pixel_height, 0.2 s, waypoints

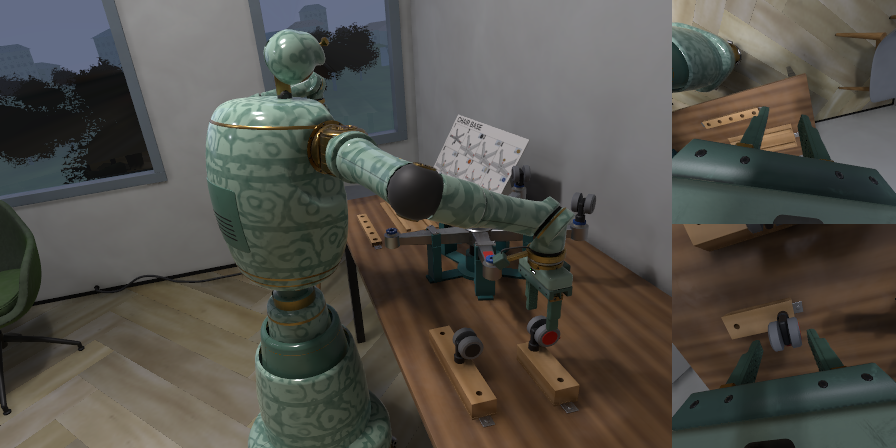R 345 608 779, 0 100 0, -16 0 99, 63. L -113 435 1758, 1 100 1, 33 -1 94, 42. Base. Camera 737, -5 41 91, 99 13 0

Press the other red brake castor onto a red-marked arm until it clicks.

R540320109500500502500 B500500500
